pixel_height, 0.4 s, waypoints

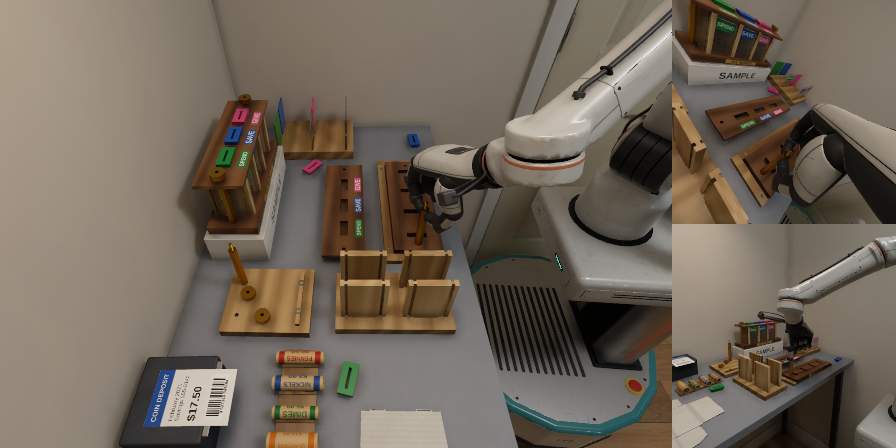R 156 520 497, -5 100 6, -40 -7 91, 0, tips 25 51 154, 26 80 156, 9 64 89, -15 61 80, -31 59 72. Base. Camera 620, -2 73 68, 100 3 0

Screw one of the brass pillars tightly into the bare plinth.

R425216100500598498501t503518491i503483490m500499500r500500500l501500500 B500500500
